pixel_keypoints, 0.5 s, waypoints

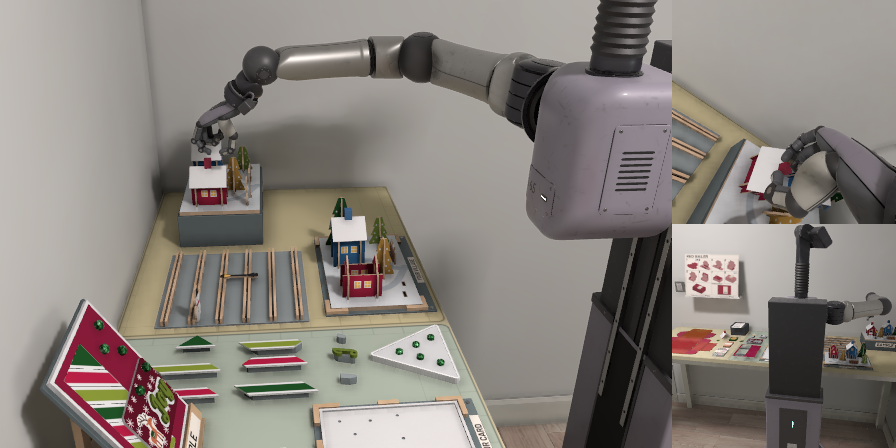R -232 -132 1277, 0 90 43, -98 -10 19, 7, tips 14 25 90, 15 53 91, 6 36 62, -8 34 55. Base. Camera 614, 1 -90 -43

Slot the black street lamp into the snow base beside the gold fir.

R388378464397473458386465472t500500500i500500500m500500500r500500500 B500500500
